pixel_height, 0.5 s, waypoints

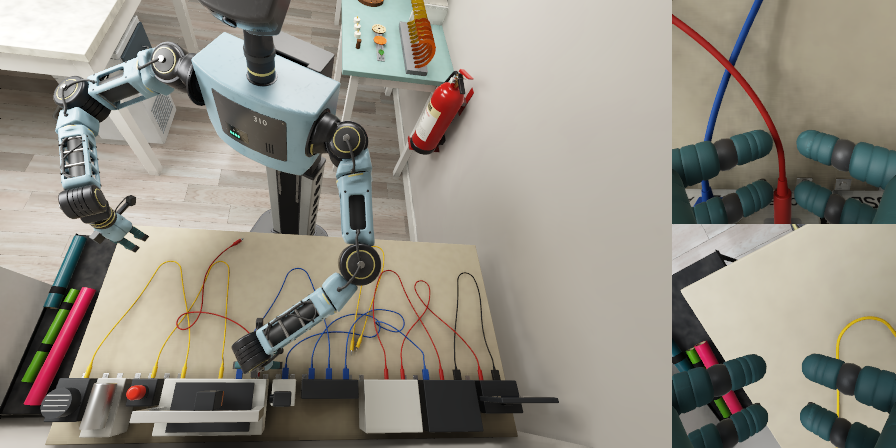R -491 883 364, 0 100 1, 91 0 -41, 20, tips 19 -18 109, 19 18 109, -19 18 109, -19 -18 109. L -91 963 57, 0 100 0, 100 0 0, 13, tips 19 15 109, 19 -14 109, -19 -15 109, -19 15 109. Base. Camera 984, 11 88 46, 99 -13 0

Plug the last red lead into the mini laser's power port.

R129240102500500500501t500500500i500501500m500500500r500500501 L260356019501500500501t500501500i500499500m500499500r500501500
